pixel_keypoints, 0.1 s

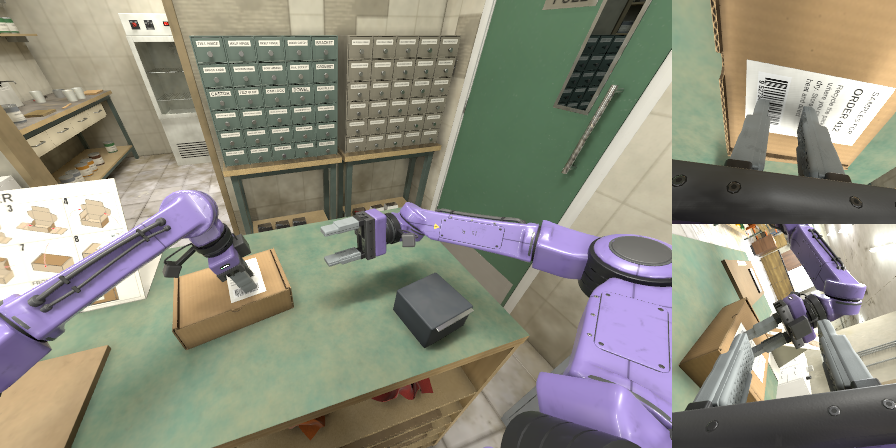R -13 45 522, -92 24 -31, -9 -90 -44, 60. L -202 127 577, 23 70 68, -43 -55 71, 28. Base. Head -25 37. Camera 536, 0 -80 -60

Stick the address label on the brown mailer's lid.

R543509502495555502491505502 L378519471406561479410586467 B500500500 E500500
